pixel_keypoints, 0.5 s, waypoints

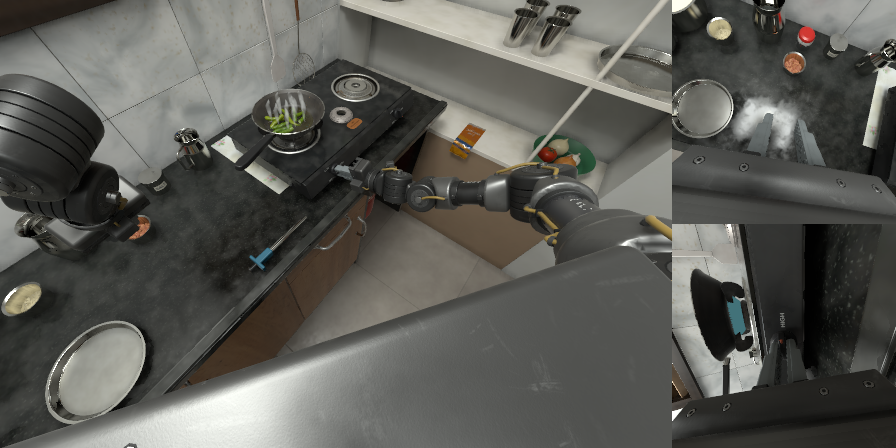R 14 -168 832, -73 -33 60, 36 56 75, 9. L -386 6 473, -42 23 88, 54 -71 45, 31. Base. Head -17 58. Camera 681, 0 -53 -85

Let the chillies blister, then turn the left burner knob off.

R534433498502417502504424494 L262476499 B500500500
